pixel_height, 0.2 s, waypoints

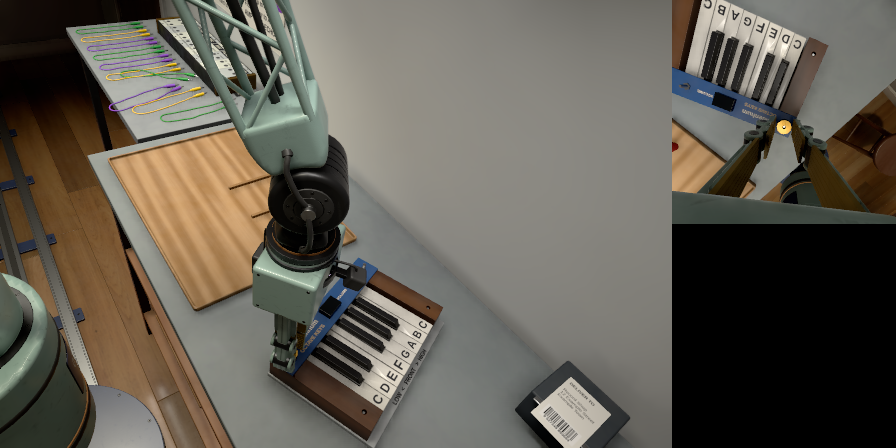R 11 642 381, 0 100 0, -32 0 -95, 33. Base. Camera 732, 9 69 72, 99 -13 0

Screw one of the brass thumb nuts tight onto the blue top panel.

R289347091500513500487 B500500500
